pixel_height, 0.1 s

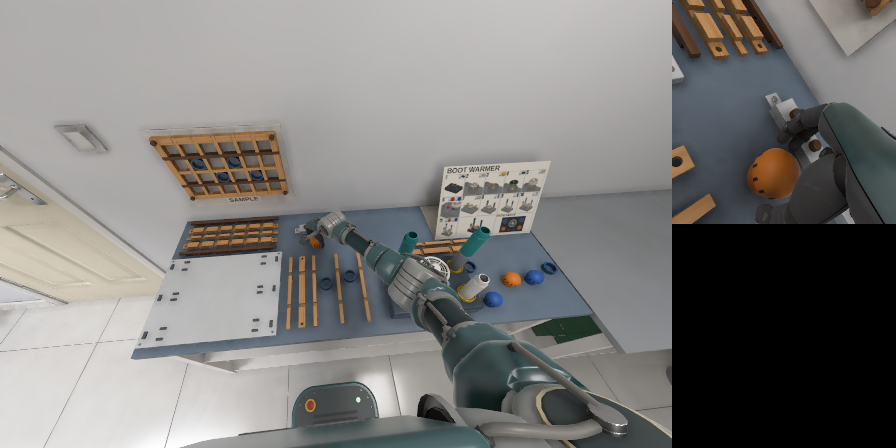R -81 748 513, 0 100 0, -58 0 81, 64, tips 15 7 124, 24 86 126, 6 86 125, -10 40 66, -22 39 59. Base. Camera 787, 0 78 62, 100 0 0

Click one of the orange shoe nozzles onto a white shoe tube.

R315238039500500500497t500503500i500498500m500498500r500499500l500500500 B500500500
